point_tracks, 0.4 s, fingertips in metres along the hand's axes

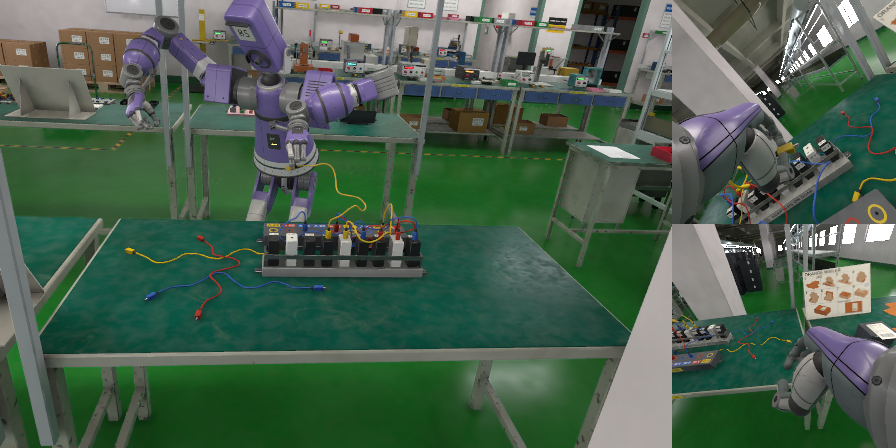R -605 -318 1661, 57 79 24, -19 41 -89, 9, tips 17 30 107, 18 64 108, 6 44 74, -10 40 66. L -125 -154 1445, 1 100 -4, -6 4 100, 2, tips 18 -34 106, 19 -57 108, 7 -45 63, -10 -43 56. Base. Camera 692, 7 -91 -40
0: (130.4, 97.5, 1.632)
1: (156.6, 126.9, 1.674)
2: (152.1, 129.0, 1.648)
3 thumb: (0.017, 0.030, 0.107)
4 index: (0.018, 0.064, 0.108)
5 middle: (0.006, 0.044, 0.074)
6 ring: (-0.010, 0.040, 0.066)
10: (291.9, 129.3, 1.450)
11: (292.2, 170.7, 1.456)
12: (292.0, 169.6, 1.434)
13 thumb: (0.018, -0.034, 0.106)
14 index: (0.019, -0.057, 0.108)
15 middle: (0.007, -0.045, 0.063)
16 ring: (-0.010, -0.043, 0.056)
base: (0.000, 0.000, 0.000)

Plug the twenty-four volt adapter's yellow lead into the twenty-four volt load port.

0: (130.4, 97.6, 1.632)
1: (156.6, 126.9, 1.674)
2: (152.1, 129.0, 1.648)
3 thumb: (0.018, 0.030, 0.107)
5 middle: (0.006, 0.043, 0.073)
10: (288.4, 128.0, 1.466)
11: (290.2, 167.9, 1.452)
12: (288.2, 165.8, 1.433)
13 thumb: (0.019, -0.042, 0.102)
14 index: (0.020, -0.048, 0.103)
